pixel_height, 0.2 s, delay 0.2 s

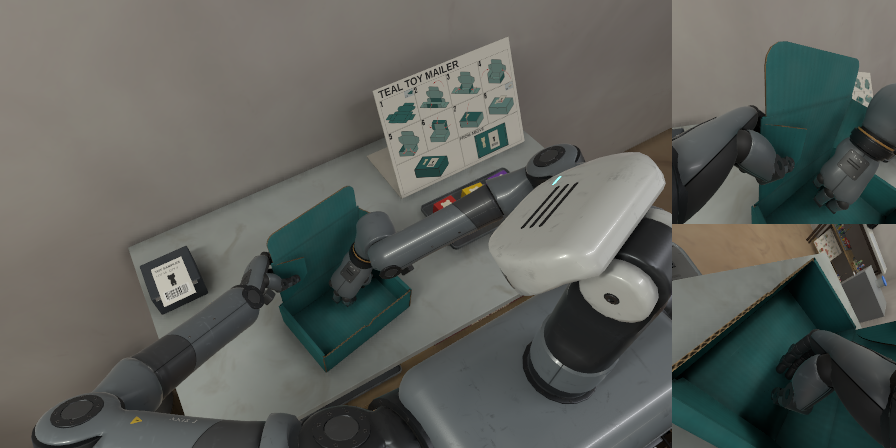R -24 1048 609, 9 93 35, -74 30 -60, 22, tips 16 27 123, 25 65 125, 6 66 125, -13 40 67. L -153 913 576, 65 69 32, 31 14 -94, 5, tips 17 -37 122, 25 -61 124, 6 -55 123, -14 -43 56. Base. Camera 1074, -5 79 61, 100 7 0

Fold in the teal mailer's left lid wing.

R361291023500500498524t501492501i503533499m500508500r500499500 L292273157500500500495t501481492i499511496m500508496r500500500 B500500500
